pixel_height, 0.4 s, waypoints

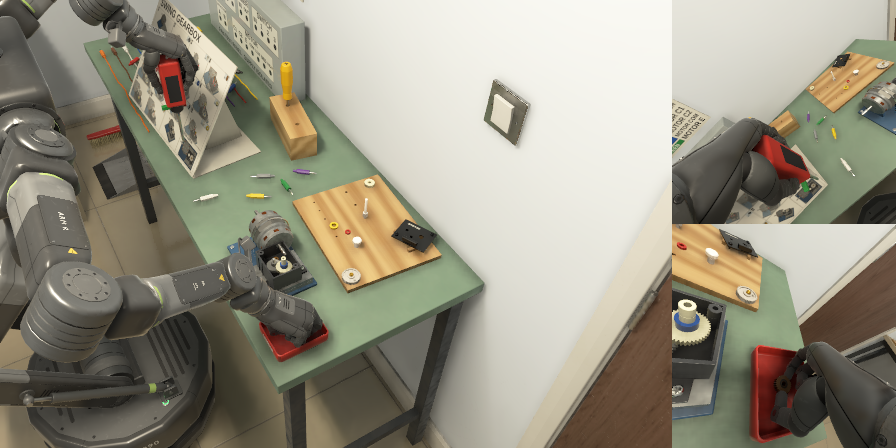R -56 986 643, 0 100 0, 100 0 1, 9, tips 18 30 107, 18 63 108, 7 45 63, -10 43 56, -22 42 51. L -321 708 1069, 0 100 1, -93 0 -36, 36, tips 15 -19 124, 21 -70 125, 5 -71 125, -13 -67 121, -27 -67 109. Base. Camera 992, 2 72 69, 100 -3 0

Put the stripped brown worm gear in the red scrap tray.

R294335003500500500491t500504498i501493497m500500501r500500500l500500500 L173084285500500500485t502461486i499521493m500512496r501506498l500500500 B500500500
